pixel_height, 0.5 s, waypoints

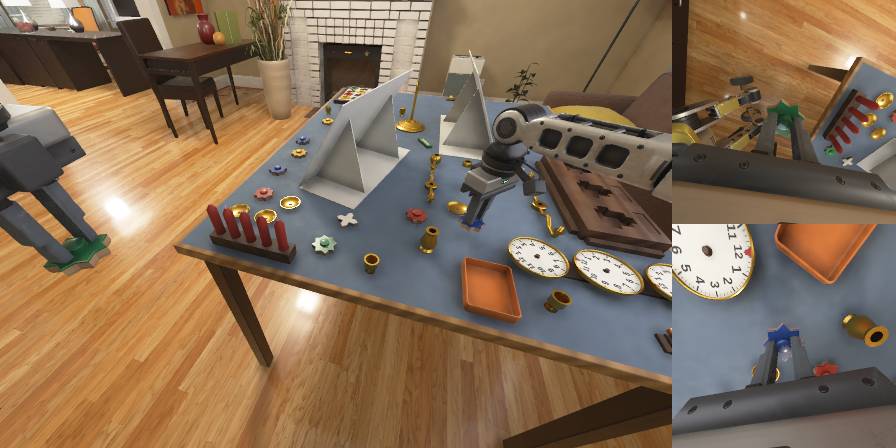R 316 380 444, 0 100 0, -89 0 -46, 20. L -284 197 189, 0 100 0, 16 0 99, 20. Base. Camera 444, 0 67 74, 100 0 0

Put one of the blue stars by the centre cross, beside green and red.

R434180169500506500480 L067240247500500500480 B500500500
